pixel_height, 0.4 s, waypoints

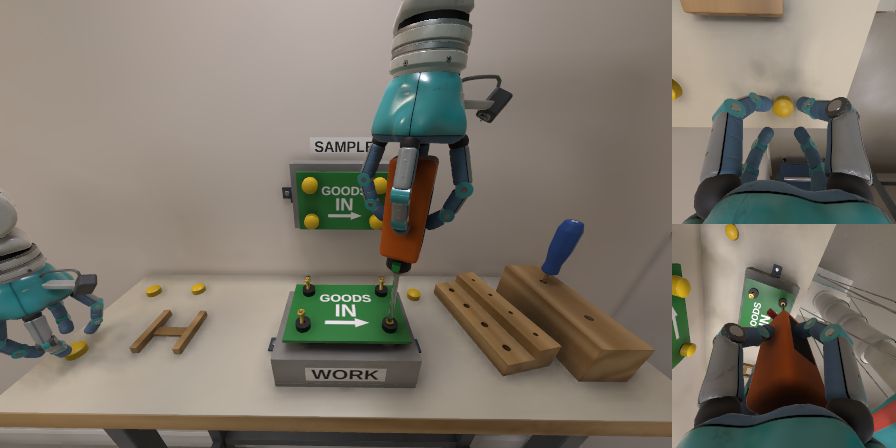R 77 93 223, 1 100 -2, -45 -1 -90, 34, tips 0 -22 122, 24 0 122, 0 26 122, -24 0 122. L -426 309 242, 0 100 1, 70 0 -71, 40, tips 0 27 123, 27 0 123, 0 -27 123, -27 0 123. Base. Head 0 25. Camera 347, 0 42 91, 100 0 0

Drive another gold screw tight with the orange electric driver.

R405194276500500500485t500538468i453500454m500451453r547500455 L063337038500500500499t500500501i500500500m500501500r500500500 B500500500 E500500
